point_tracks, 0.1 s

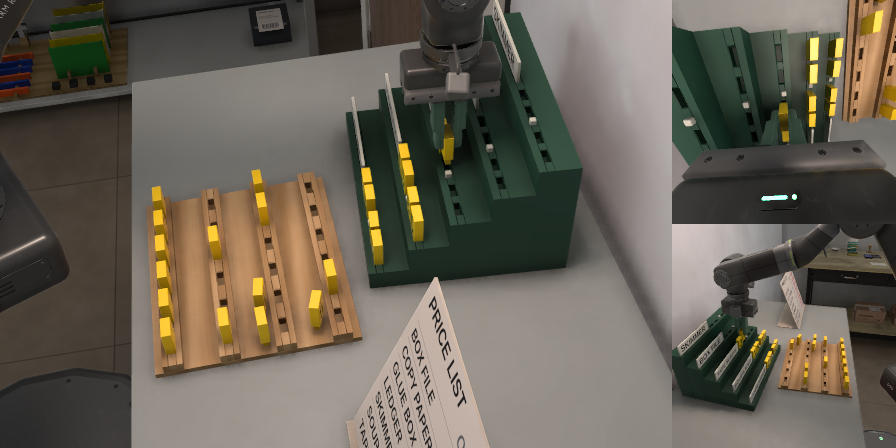R 138 -109 1142, 6 69 72, -99 10 -1, 11. Base. Camera 901, -6 -69 -72
0: (449.2, 55.1, 1.056)
1: (458.8, 133.9, 1.143)
2: (434.1, 136.4, 1.142)
base: (0.000, 0.000, 0.000)

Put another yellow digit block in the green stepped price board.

0: (449.2, 59.3, 1.061)
1: (454.4, 137.8, 1.147)
2: (438.4, 139.5, 1.147)
